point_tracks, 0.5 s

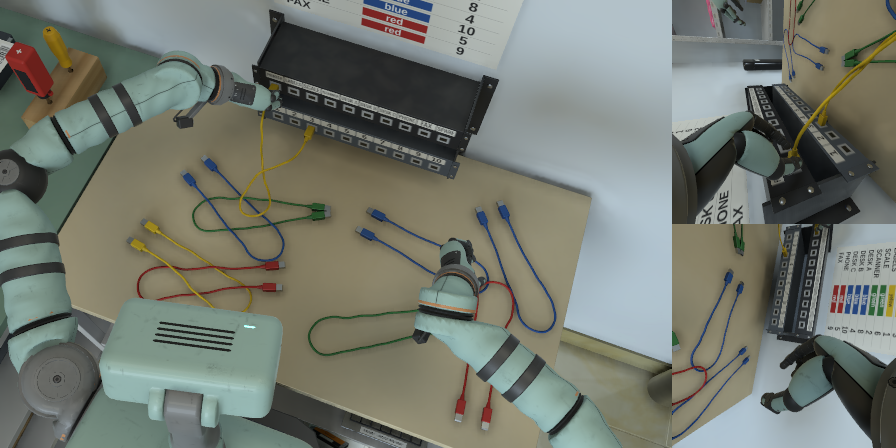R 222 65 1074, 63 15 76, -27 -88 40, 26, tips 13 12 105, 13 66 106, 5 37 62. L -124 -235 1220, 22 -27 94, -94 -30 13, 8, tips 16 -26 104, 14 -56 105, 5 -37 53. Base. Camera 1219, 3 -42 -91
0: (434.5, 255.3, 0.983)
1: (478.5, 276.9, 1.065)
2: (468.2, 250.9, 1.083)
3: (0.013, 0.012, 0.105)
4: (0.013, 0.066, 0.106)
5: (0.005, 0.037, 0.062)
10: (244.3, 100.8, 1.107)
11: (259.9, 92.0, 1.222)
12: (274.1, 96.2, 1.218)
13: (0.016, -0.026, 0.104)
14: (0.014, -0.056, 0.105)
15: (0.005, -0.037, 0.053)
base: (0.000, 0.000, 0.000)

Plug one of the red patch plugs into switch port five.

0: (430.0, 264.7, 1.011)
1: (470.1, 308.6, 1.073)
2: (474.3, 290.7, 1.086)
3: (0.013, 0.020, 0.105)
4: (0.013, 0.057, 0.106)
5: (0.006, 0.037, 0.062)
10: (230.3, 111.6, 1.073)
11: (244.1, 100.3, 1.187)
12: (261.7, 105.4, 1.184)
13: (0.013, -0.021, 0.104)
14: (0.013, -0.057, 0.105)
15: (0.005, -0.037, 0.061)
